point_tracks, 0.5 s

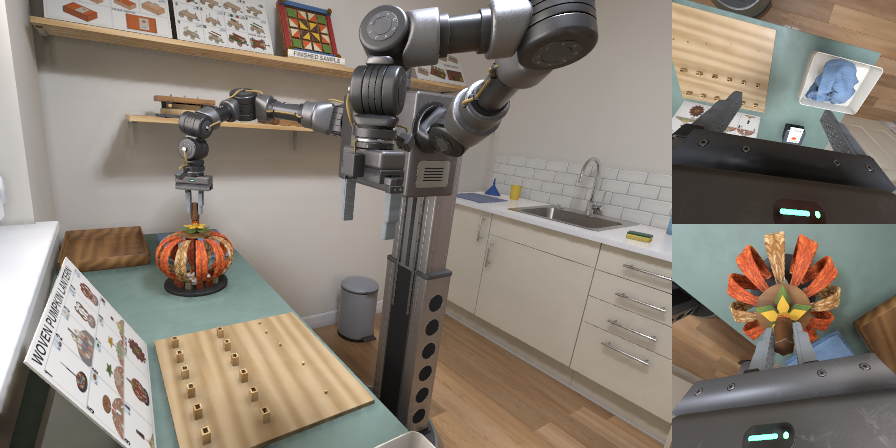R -484 -47 1312, -7 96 25, -100 -6 -6, 26. L 51 -4 638, -7 96 26, 50 26 -83, 110. Base. Camera 598, 7 -96 -25
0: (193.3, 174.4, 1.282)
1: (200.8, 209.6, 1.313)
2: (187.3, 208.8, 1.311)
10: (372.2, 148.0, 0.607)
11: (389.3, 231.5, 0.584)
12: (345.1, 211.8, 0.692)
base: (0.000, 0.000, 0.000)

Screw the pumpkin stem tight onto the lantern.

0: (193.5, 174.4, 1.283)
1: (194.7, 209.9, 1.304)
2: (193.9, 208.6, 1.321)
10: (372.3, 147.8, 0.608)
11: (389.4, 231.3, 0.585)
12: (345.2, 211.7, 0.692)
